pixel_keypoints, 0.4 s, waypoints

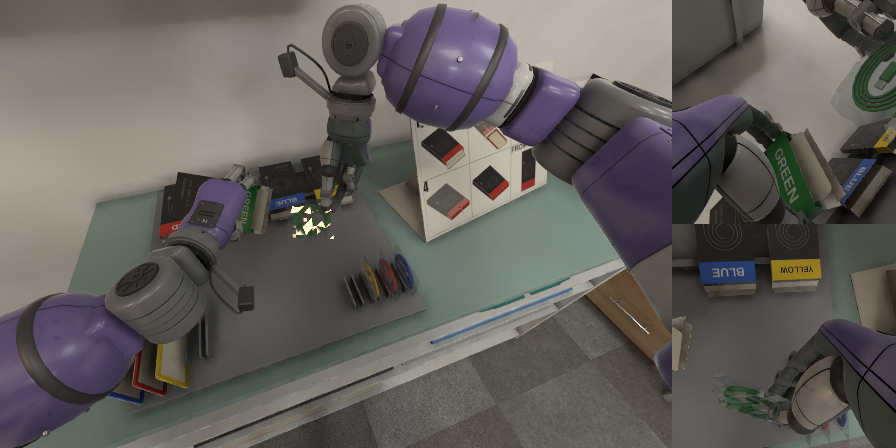R -13 -35 439, -26 96 9, 26 -3 97, 4, tips 15 36 124, 23 55 126, 6 55 125, -10 43 56. L -161 -29 475, -5 -5 100, -19 98 4, 81, tips 16 1 125, 24 -96 126, 6 -96 126, -10 -44 56. Base. Head -19 49. Camera 489, 0 -65 -76

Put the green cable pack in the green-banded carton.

R495354513474461519478462507t503518493i498488495m499492496r500499500 L383472499404510499412438500t500481500i500510501m499507500r500500500 B501500500 E500497
